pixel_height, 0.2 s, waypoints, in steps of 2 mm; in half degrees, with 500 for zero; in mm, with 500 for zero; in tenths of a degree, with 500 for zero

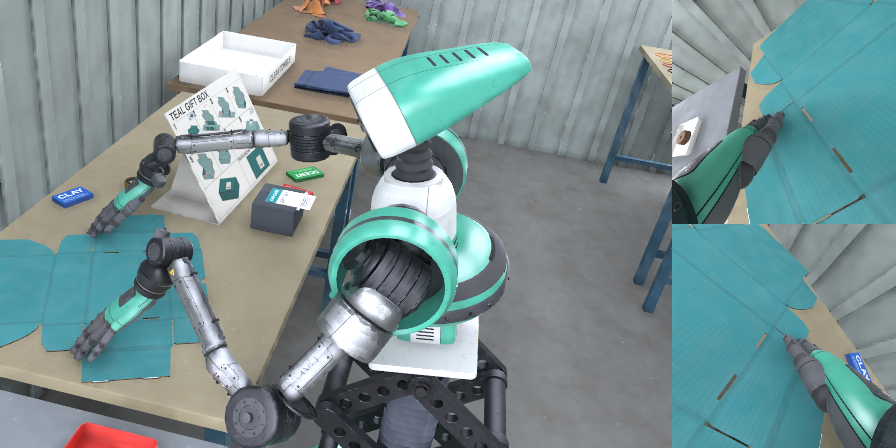R -365 873 1375, 20 98 5, -95 21 -22, 30, tips 56 104 74, 27 144 97, 3 154 101, -18 145 98, -40 123 85. L -272 874 993, 20 98 5, 95 -21 23, 31, tips 55 -104 74, 27 -144 97, 6 -155 100, -18 -145 97, -39 -120 89. Base. Camera 1683, 6 50 86, 99 -12 0

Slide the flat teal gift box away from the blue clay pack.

R137232405500499499498t500501500i500499501m502496504r500500500l500500500 L136342403500500498496t500500500i500500500m500509510r500501501l500500500 B492500500
